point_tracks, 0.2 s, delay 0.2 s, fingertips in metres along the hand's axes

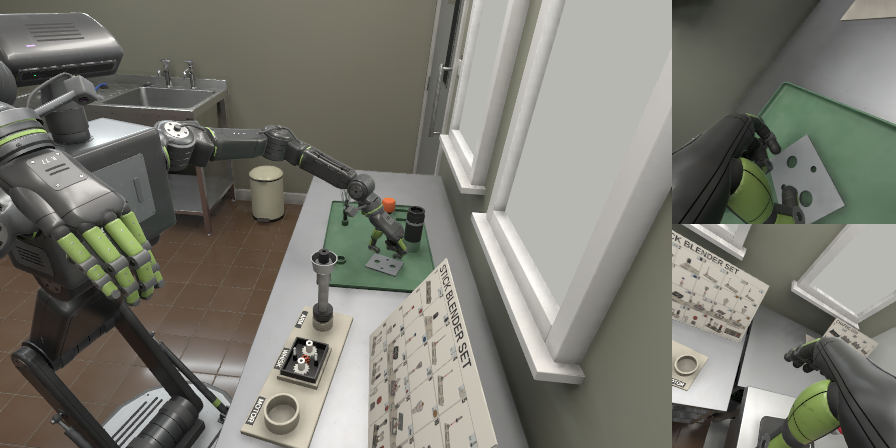R -254 49 446, -4 86 51, 92 23 -32, 96, tips 15 -12 123, 21 106 124, 4 106 125, -13 107 122, -28 104 102. L 150 96 1183, -4 86 51, -89 -27 38, 25, tips 17 -19 107, 16 -74 107, 6 -44 74, -10 -40 66, -22 -39 60. Base. Camera 721, 3 -86 -51
0: (79.1, 167.8, 0.385)
1: (73.8, 253.8, 0.464)
2: (150.0, 280.6, 0.428)
3 thumb: (0.015, -0.012, 0.123)
4 index: (0.021, 0.106, 0.124)
5 middle: (0.004, 0.106, 0.125)
6 ring: (-0.013, 0.107, 0.122)
7 little: (-0.028, 0.104, 0.102)
10: (389.5, 220.6, 1.122)
11: (378.2, 253.0, 1.191)
12: (392.1, 257.4, 1.174)
13 thumb: (0.017, -0.019, 0.107)
14 index: (0.016, -0.074, 0.107)
15 middle: (0.006, -0.044, 0.074)
16 ring: (-0.010, -0.040, 0.066)
17 little: (-0.022, -0.039, 0.060)
base: (0.000, 0.000, 0.000)

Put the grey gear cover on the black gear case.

0: (78.0, 167.8, 0.384)
1: (73.1, 253.7, 0.464)
2: (149.3, 280.6, 0.428)
10: (389.3, 222.3, 1.126)
11: (378.1, 254.4, 1.196)
12: (392.0, 258.8, 1.179)
13 thumb: (0.016, -0.019, 0.106)
14 index: (0.016, -0.074, 0.108)
16 ring: (-0.010, -0.040, 0.065)
